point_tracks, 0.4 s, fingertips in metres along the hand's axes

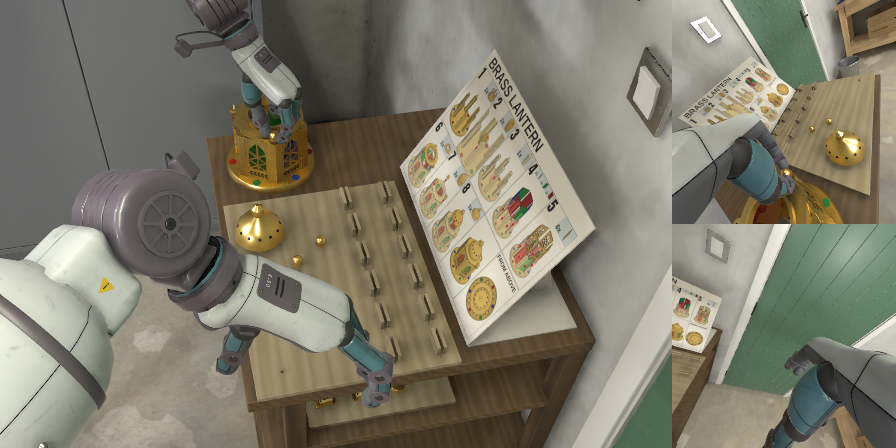R -35 142 779, -2 66 75, 99 11 -7, 119, tips 21 -14 152, 30 130 154, 6 130 155. L -111 -166 1428, -1 66 75, -86 -39 32, 3, tips 22 -42 153, 24 -75 155, 9 -56 79. Base. Camera 1109, 2 -66 -75
0: (297.0, 295.3, 0.689)
1: (228.9, 359.8, 0.784)
2: (369.7, 377.6, 0.774)
3 thumb: (0.021, -0.014, 0.152)
4 index: (0.030, 0.130, 0.154)
5 middle: (0.006, 0.130, 0.155)
10: (269.9, 76.7, 1.337)
11: (267.8, 127.9, 1.431)
12: (278.4, 132.3, 1.424)
13 thumb: (0.022, -0.042, 0.153)
14 index: (0.024, -0.075, 0.155)
15 middle: (0.009, -0.056, 0.079)
base: (0.000, 0.000, 0.000)

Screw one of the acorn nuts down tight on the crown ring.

0: (297.2, 295.5, 0.689)
1: (229.2, 359.9, 0.784)
2: (369.9, 377.7, 0.774)
10: (270.7, 77.1, 1.337)
11: (269.3, 127.9, 1.431)
12: (277.7, 132.8, 1.423)
13 thumb: (0.024, -0.057, 0.149)
14 index: (0.025, -0.062, 0.151)
